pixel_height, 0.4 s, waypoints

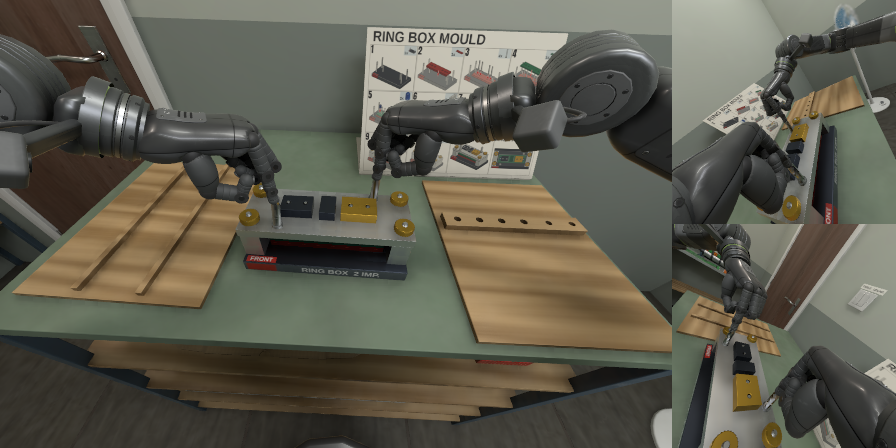R 69 206 306, -34 93 13, -77 -36 54, 0, tips 21 44 80, 17 46 124, 6 44 74, -10 40 66, -23 39 59. L -87 205 243, 36 93 9, -83 37 -42, 0, tips 21 -44 80, 16 -53 126, 6 -43 75, -10 -41 67, -23 -38 60. Base. Head -4 30. Camera 340, 2 72 69, 100 -2 0

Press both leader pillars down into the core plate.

R376184112498500498500t501500500i499505501m500500500r500500500l500499500 L269208114497501503500t500500500i501510497m500500500r500500500l500500500 B500500500 E501500
